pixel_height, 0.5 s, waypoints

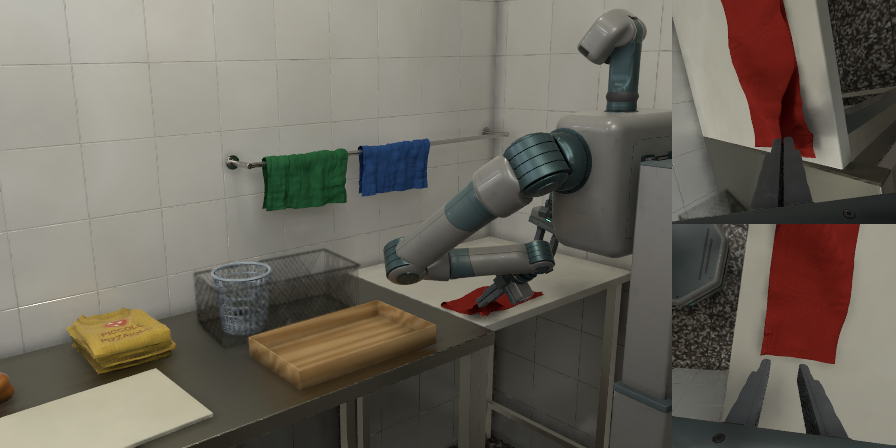R 609 609 1934, -16 97 20, -60 -26 76, 36. L 397 661 1753, -39 68 62, 36 73 -57, 2. Base. Camera 710, -1 24 97, 100 2 0

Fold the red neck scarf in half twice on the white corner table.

R538262101 L485307034485493490498 B500500500
